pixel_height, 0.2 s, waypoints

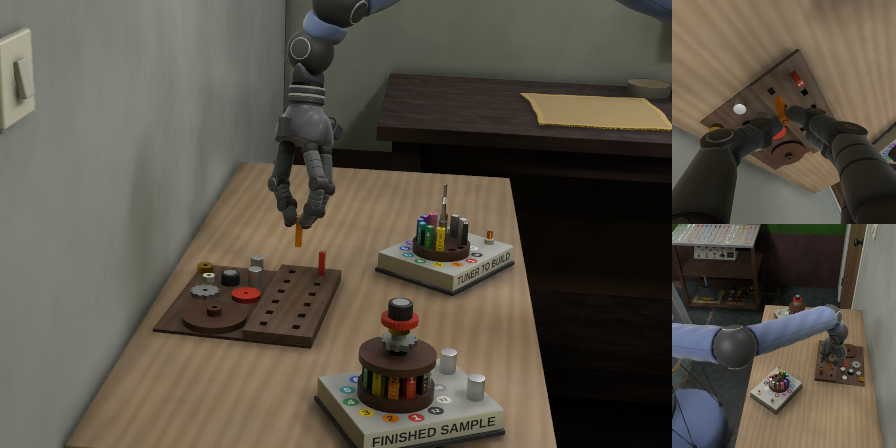R -43 595 1721, -6 95 -31, 68 -19 -71, 15, tips 0 -12 177, 15 12 179, -15 38 178. Base. Camera 718, 1 33 94, 100 -4 0

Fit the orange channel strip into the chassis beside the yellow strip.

R316195153500519500485t500505498i500493497m500500500 B500500500
